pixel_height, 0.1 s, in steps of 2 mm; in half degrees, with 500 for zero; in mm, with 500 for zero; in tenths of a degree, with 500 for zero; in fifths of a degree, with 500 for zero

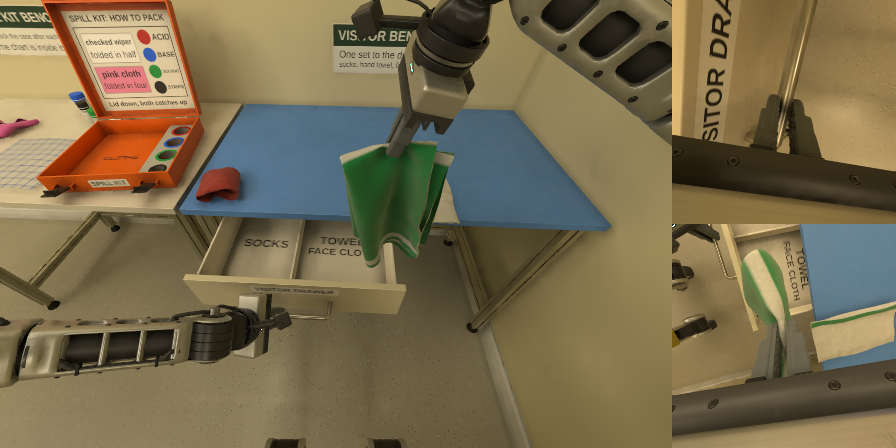R 85 208 341, -20 96 21, 5 -21 98, 7. L -132 591 251, 29 81 51, -4 54 -84, 12. Base. Head 0 48. Camera 1295, 0 74 67, 100 0 0

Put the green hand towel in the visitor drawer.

R394143544500500500497 L272339351492500501488
